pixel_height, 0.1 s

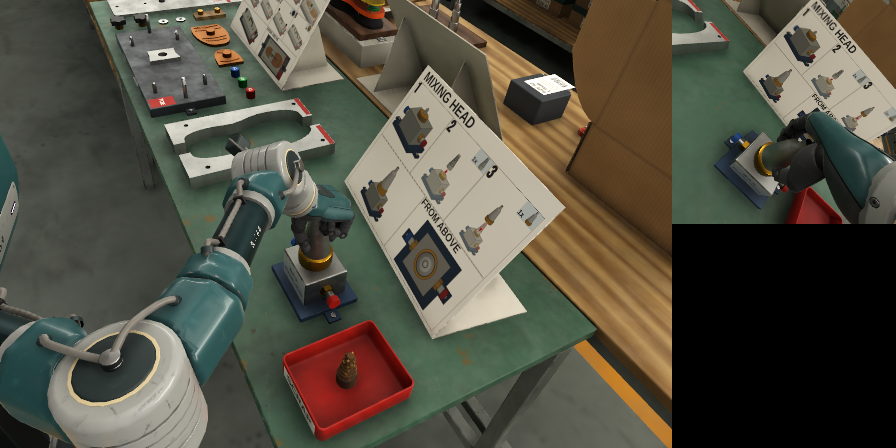R 13 600 579, -1 100 1, 76 0 65, 34, tips 12 23 124, 24 71 125, 6 71 124, -10 41 57, -22 40 52. Camera 723, 5 70 71, 100 -7 0

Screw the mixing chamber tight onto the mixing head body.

R315237122499553501485t508540483i497478494m499480493r500501499l500500500
